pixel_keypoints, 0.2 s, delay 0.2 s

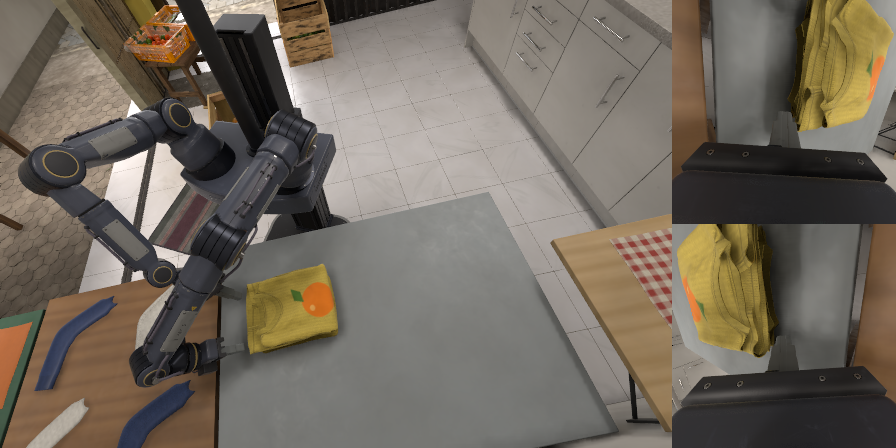R -294 213 942, 70 40 59, -71 50 50, 0. L -264 338 860, 63 14 76, 71 -50 -50, 0. Base. Camera 911, -14 -51 -85

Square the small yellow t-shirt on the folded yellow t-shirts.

R367592523408606518402611523 L366697525410684519403688524 B500500500
